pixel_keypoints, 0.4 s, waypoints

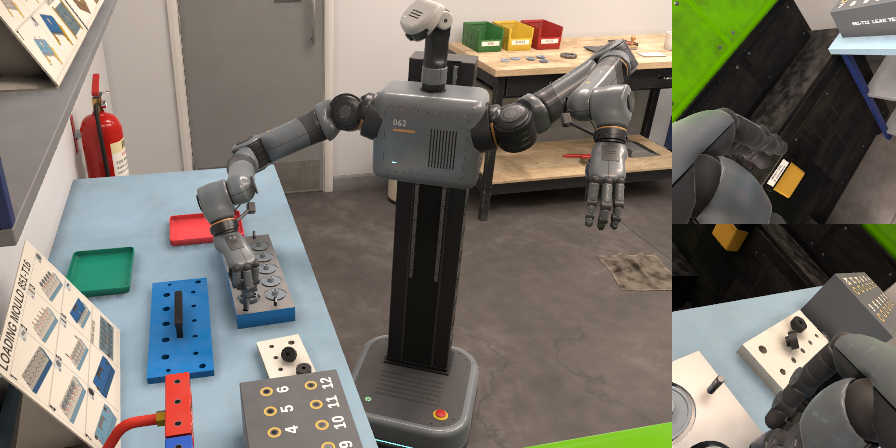R -205 150 1518, 0 91 41, 55 34 -77, 3, tips 17 37 123, 24 53 124, 6 59 125, -14 43 56. L 530 -32 1368, -1 88 47, 22 -45 86, 96, tips 17 13 122, 29 -106 123, 6 -107 125, -18 -107 121. Base. Camera 928, 1 -89 -46

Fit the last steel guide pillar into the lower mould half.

R407531503409599502412603505t500510497i500497499m500492497r500500500 L765395500 B500500500
